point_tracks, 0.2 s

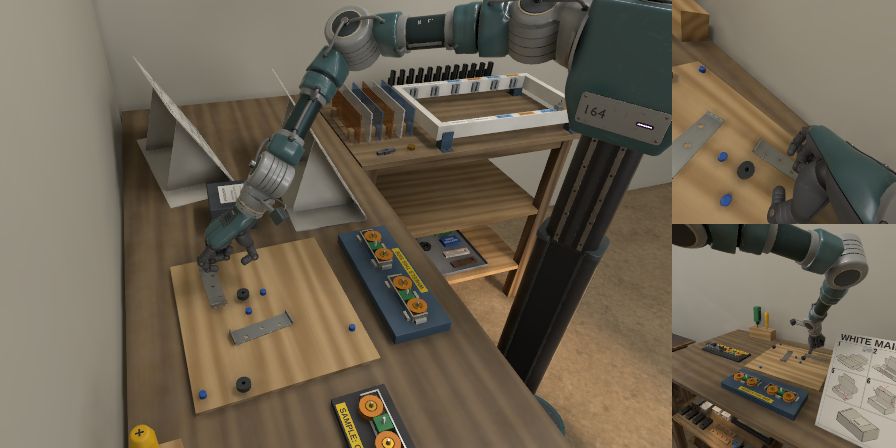R -220 93 1011, -3 80 60, -91 23 -34, 29, tips 16 16 107, 16 77 108, 6 44 74, -10 40 66, -21 39 60. Base. Camera 754, 4 -80 -60
0: (223.0, 221.3, 0.939)
1: (241.0, 264.6, 1.020)
2: (217.6, 270.6, 1.003)
3: (0.016, 0.016, 0.107)
4: (0.016, 0.077, 0.108)
5: (0.006, 0.044, 0.074)
6: (-0.010, 0.040, 0.066)
7: (-0.021, 0.039, 0.060)
base: (0.000, 0.000, 0.000)

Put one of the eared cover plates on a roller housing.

0: (205.8, 230.8, 0.943)
1: (224.9, 273.1, 1.023)
2: (201.0, 279.4, 1.006)
5: (0.006, 0.044, 0.075)
